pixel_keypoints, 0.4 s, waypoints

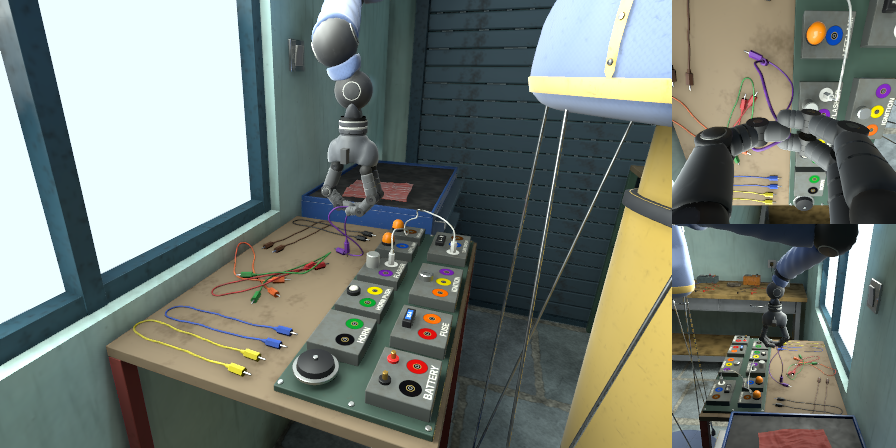R 36 -24 901, 0 93 36, 91 15 -40, 0, tips 0 -5 155, 15 1 158, -15 2 158. Base. Camera 453, 1 -93 -36

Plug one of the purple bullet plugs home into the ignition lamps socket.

R495469465489545471499549463t500515490i500486492m500487491 B500500500
